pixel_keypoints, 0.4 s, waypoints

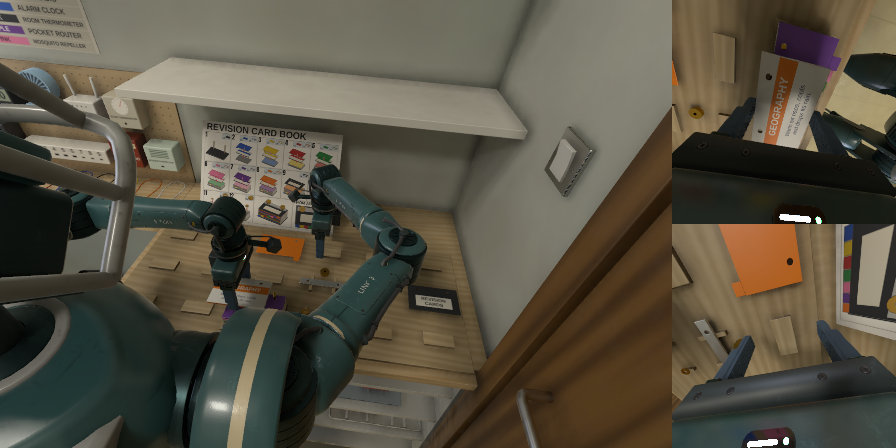R -38 50 931, -6 76 65, 12 -64 76, 88. L -215 146 742, -6 76 65, -11 64 -76, 75. Base. Camera 700, 6 -76 -65

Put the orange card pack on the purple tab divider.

R486475501483545500488506500 L410548490409629493421582488 B499499500
